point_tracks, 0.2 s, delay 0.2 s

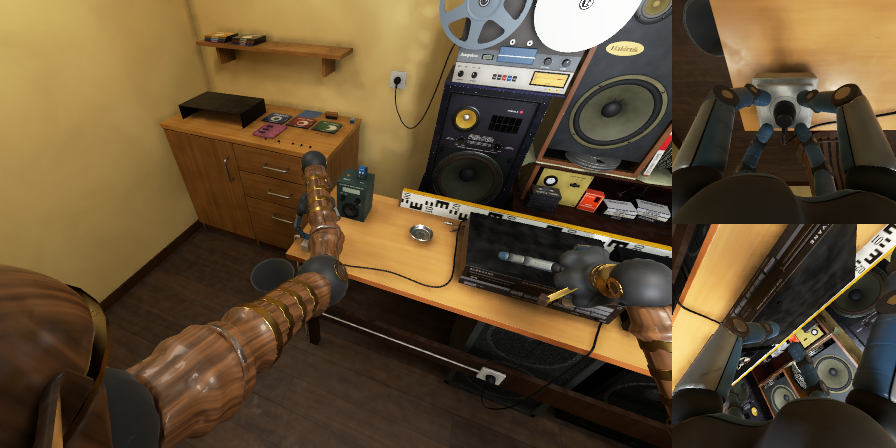R 573 125 761, 27 10 96, 29 -96 2, 27, tips 0 -23 179, 146 0 158, 0 24 179, -145 0 158. L -66 31 1102, 0 75 66, 93 -25 28, 58, tips 0 38 179, 39 0 178, 0 -39 178, -38 0 179. Camera 814, 0 -75 -66
0: (588.2, 275.8, 0.646)
1: (560.4, 281.6, 0.760)
2: (565.6, 263.6, 0.761)
3: (0.000, -0.023, 0.179)
4: (0.146, 0.000, 0.158)
5: (0.000, 0.024, 0.179)
6: (-0.145, 0.000, 0.158)
10: (315.3, 205.5, 1.023)
11: (326.8, 228.8, 1.113)
12: (306.6, 234.2, 1.091)
13: (0.000, 0.038, 0.179)
14: (0.039, 0.000, 0.178)
15: (0.000, -0.039, 0.178)
16: (-0.038, 0.000, 0.179)

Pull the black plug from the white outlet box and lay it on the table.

0: (588.3, 275.8, 0.646)
1: (560.4, 281.7, 0.760)
2: (565.7, 263.5, 0.761)
6: (-0.147, 0.000, 0.158)
10: (315.3, 207.1, 1.028)
11: (326.6, 230.2, 1.117)
12: (306.9, 235.6, 1.096)
13: (0.000, 0.036, 0.179)
14: (0.037, 0.000, 0.178)
15: (0.000, -0.037, 0.178)
16: (-0.036, 0.000, 0.179)
